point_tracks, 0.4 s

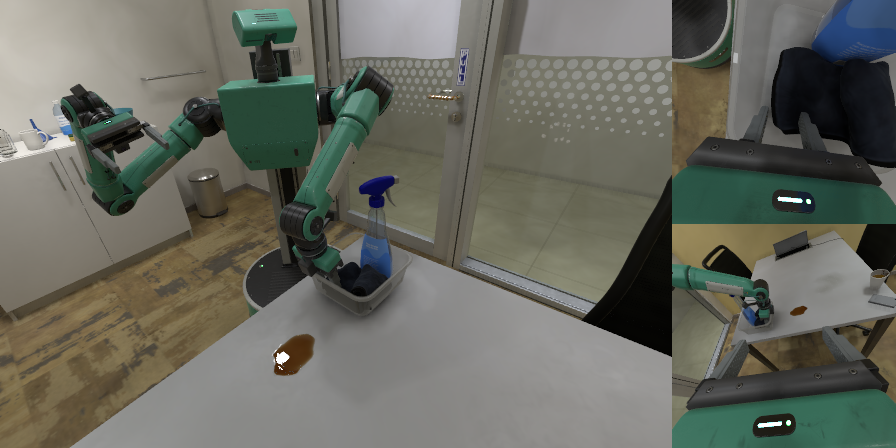R -446 -157 744, 78 58 -22, -59 57 -58, 110. L -19 142 812, 25 71 66, 74 30 -60, 46. Camera 1322, -6 -86 -51
0: (106.8, 126.9, 0.771)
1: (164.9, 142.1, 0.781)
2: (111.6, 167.5, 0.707)
10: (313.3, 248.5, 0.733)
11: (337.2, 285.6, 0.792)
12: (318.0, 275.0, 0.831)

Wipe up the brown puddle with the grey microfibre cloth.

0: (106.7, 127.0, 0.771)
1: (164.8, 142.2, 0.781)
2: (111.4, 167.6, 0.706)
10: (313.4, 249.8, 0.735)
11: (337.3, 286.7, 0.794)
12: (318.1, 276.1, 0.833)
